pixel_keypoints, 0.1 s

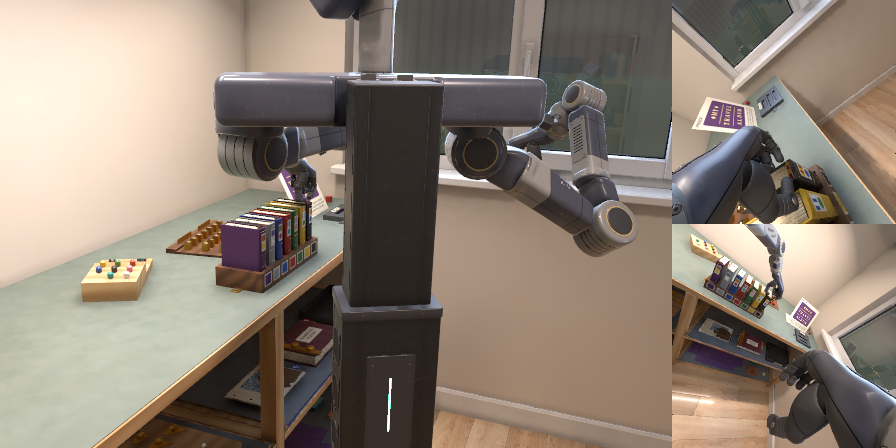R 431 -108 1488, -4 91 40, -72 -30 62, 50, tips 15 14 124, 21 79 125, 4 79 125, -13 80 122, -27 82 109. L -85 -62 1770, -1 96 27, -39 24 -89, 12, tips 17 -28 106, 17 -66 108, 7 -43 74, -10 -41 66, -21 -39 59. Base. Camera 590, 2 -96 -28

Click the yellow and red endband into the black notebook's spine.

R687357500695438498665424501t500500500i500501500m500500500r500500500l500500500 L470403500468466502470464498t500497500i501505500m500500500r500500500l500500500 B500500500
